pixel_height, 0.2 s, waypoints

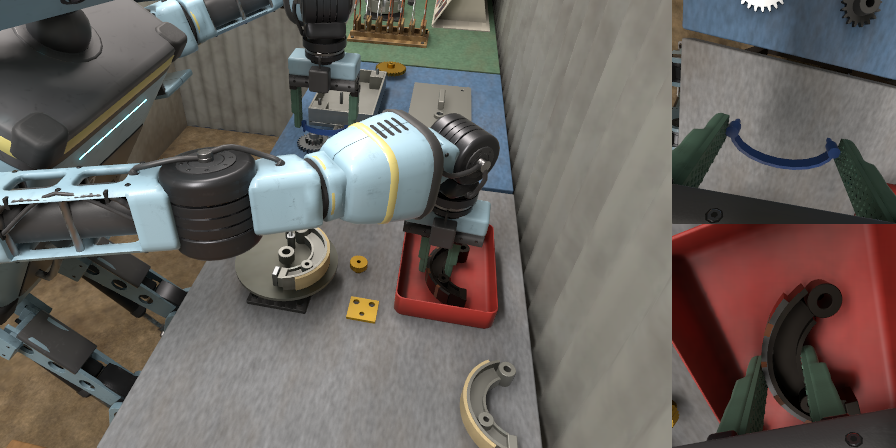R 159 526 509, 0 100 0, 96 0 -29, 27. L -16 417 754, 0 100 0, 98 0 -21, 86. Base. Camera 548, 1 66 75, 100 -1 0

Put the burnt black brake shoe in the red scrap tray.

R435264023500500500492 L324121131500500500494
